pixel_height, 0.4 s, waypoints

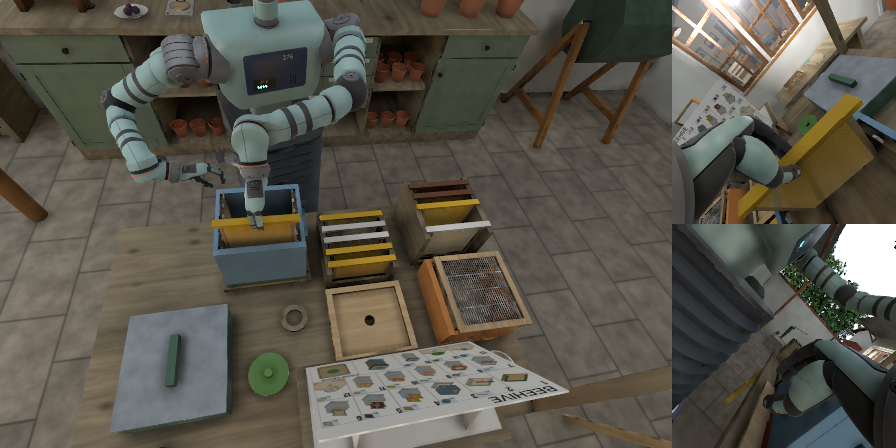R -317 817 704, 46 88 12, 85 -48 22, 30, tips 12 17 105, 18 60 105, 4 60 106. L -138 669 462, 1 100 1, -17 -1 98, 15, tips 12 -26 104, 18 -53 105, 4 -53 105. Base. Camera 985, 7 82 57, 100 -8 0

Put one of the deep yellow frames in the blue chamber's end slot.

R215181167500500500501t500500500i499500500m500500500 L259233252500500500486t501485495i499509497m500507497 B500500500
